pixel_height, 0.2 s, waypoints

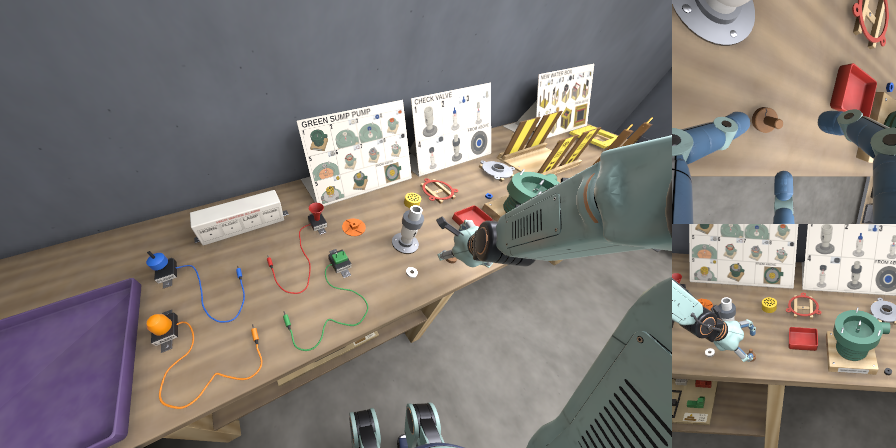R 340 532 405, 19 80 57, 92 -35 19, 66, tips 0 -41 146, 36 20 146, -36 20 146. Camera 618, 0 73 68, 100 0 0

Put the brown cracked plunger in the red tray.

R458248071500500500480t500511500i490495500m510495500
